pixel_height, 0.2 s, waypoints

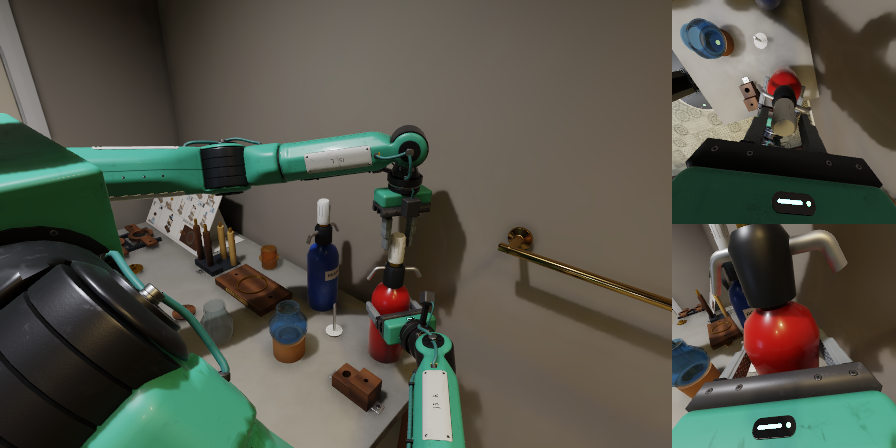R 143 556 702, -27 16 95, 96 0 28, 89. L 144 382 698, 0 100 0, 94 0 34, 45. Base. Camera 700, 1 44 90, 100 -3 0

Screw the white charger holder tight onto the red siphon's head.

R388303144500500500483 L396241317500464500500 B500500500
